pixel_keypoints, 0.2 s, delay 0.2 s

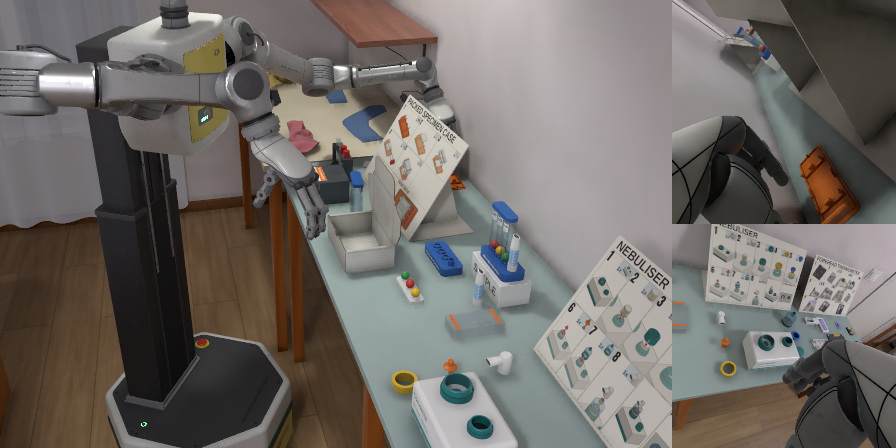R -82 -19 1239, -15 82 56, 84 40 -36, 104, tips 9 -10 133, 25 112 135, 6 113 135, -11 113 131. L 349 -249 2246, 30 84 45, -19 -41 89, 24, tips 14 -23 134, 16 -79 136, 7 -47 80, -11 -44 71. Base. Camera 965, 0 -88 -48

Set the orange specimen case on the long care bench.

R461393500424462500482503500t500500500i500500500m500500500r500500500 L601352506606399508612407504t500500501i499500500m500501500r500500500 B500500500
